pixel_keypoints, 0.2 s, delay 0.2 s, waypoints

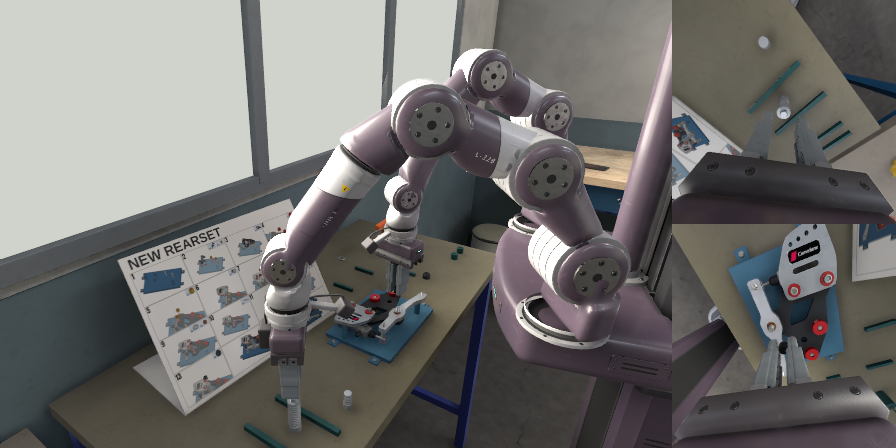R 139 143 985, 0 92 40, -73 -28 63, 13. L -72 258 711, 0 92 38, 1 38 -92, 33. Base. Camera 623, 0 -92 -39

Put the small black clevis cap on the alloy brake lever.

R553540453554616459546612449 L452642501 B500500500
